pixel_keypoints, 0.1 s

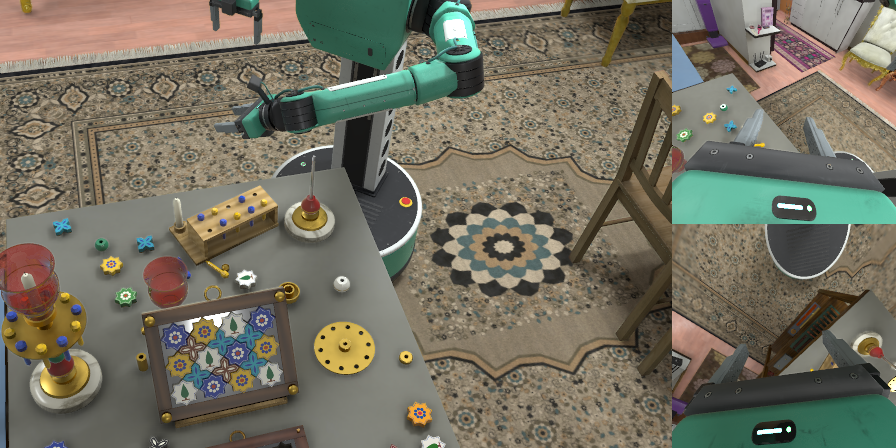R -258 -499 1973, -7 66 75, 91 35 -22, 110. L -244 -239 1733, -79 -2 61, 48 -63 61, 61. Base. Camera 2298, 7 -66 -75

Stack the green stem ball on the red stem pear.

R398153500379202500423224500 L431337500 B514480520
